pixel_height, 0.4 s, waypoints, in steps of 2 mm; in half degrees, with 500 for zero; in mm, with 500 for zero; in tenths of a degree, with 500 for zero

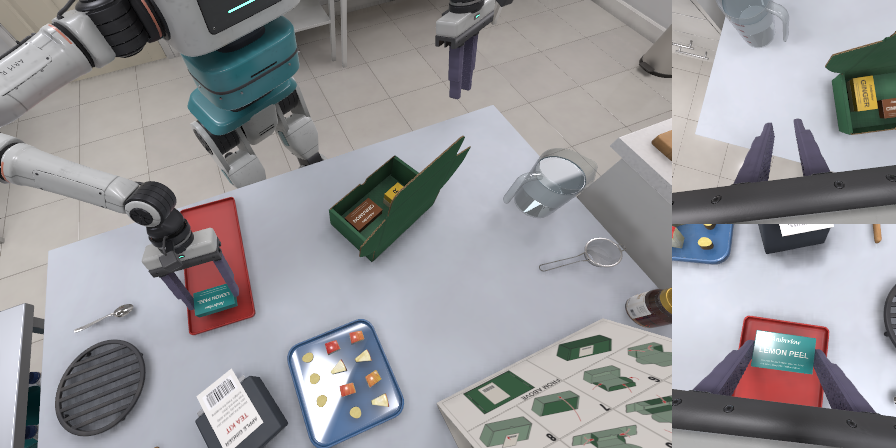R -299 681 184, 11 93 -36, -96 0 -29, 87. L 271 509 619, 20 96 -20, -72 0 -69, 30. Base. Camera 1496, -3 88 47, 100 4 0

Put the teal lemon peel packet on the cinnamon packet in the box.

R214270447500499500497 L460087494 B500500500
